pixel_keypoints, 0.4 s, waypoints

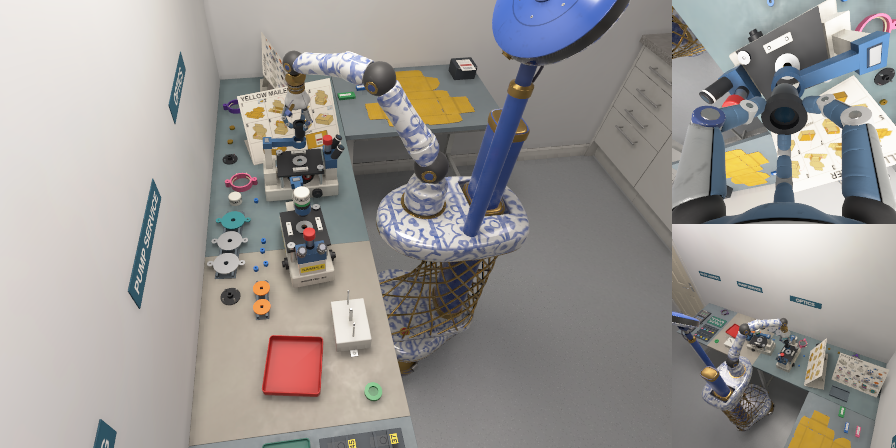R -135 -373 1623, 1 61 80, -69 -57 44, 45, tips 0 -30 146, 27 15 146, -26 15 146. Base. Camera 2093, 0 -66 -75

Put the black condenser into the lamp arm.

R460311505467356505458347501t500516494i480488491m519487491 B500500500
